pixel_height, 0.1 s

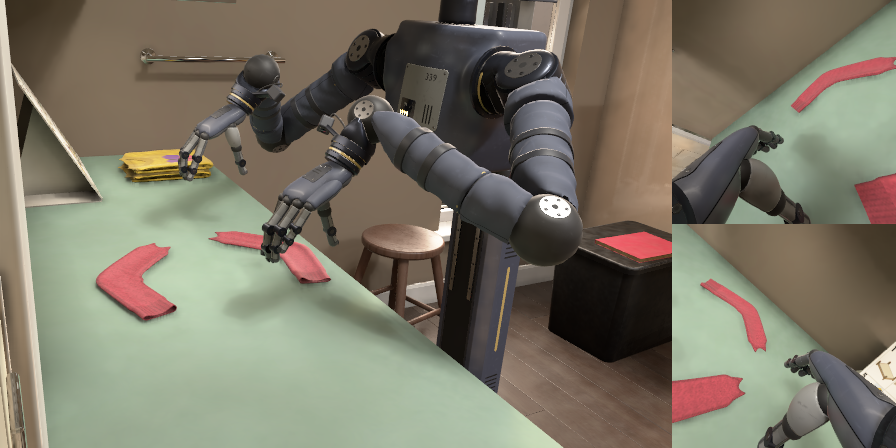R -220 353 1284, 0 100 0, -84 0 -54, 96, tips 15 -12 123, 21 106 124, 4 106 125, -13 107 122, -28 104 102. L -31 371 955, 0 100 0, 84 0 54, 96, tips 15 12 123, 21 -106 124, 4 -106 125, -13 -107 122, -28 -104 102. Base. Camera 639, 2 33 94, 100 -6 0

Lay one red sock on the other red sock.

R215180267 L300255249 B500500500
